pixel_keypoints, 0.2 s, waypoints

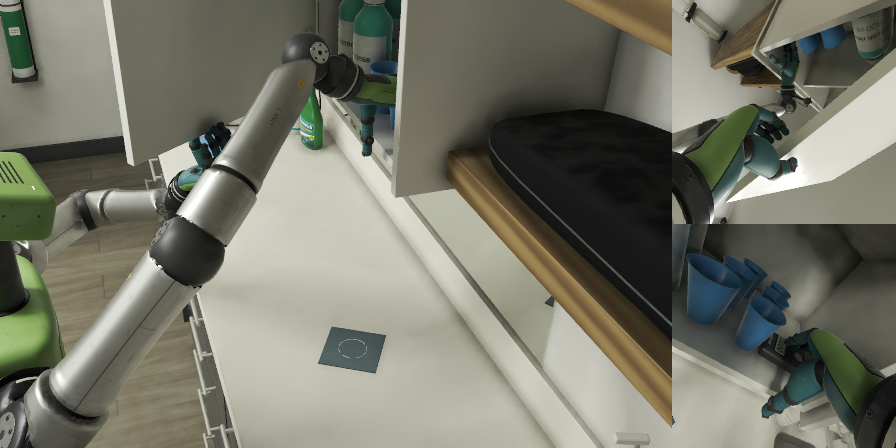R 103 -144 1254, 28 75 60, 91 -41 8, 96, tips 15 -12 123, 21 106 124, 4 106 125, -13 107 122, -28 104 102. L -227 -171 1362, -5 -80 -60, -83 -30 46, 38, tips 15 -20 124, 21 -73 125, 4 -73 125, -12 -74 122, -27 -76 109. Camera 2072, 1 -85 -53

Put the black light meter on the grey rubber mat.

R544277503530392503594350503t500500500i500500500r500500500 L381438500360348498383359500t500500500i500500500m500499500r500500500l500500500
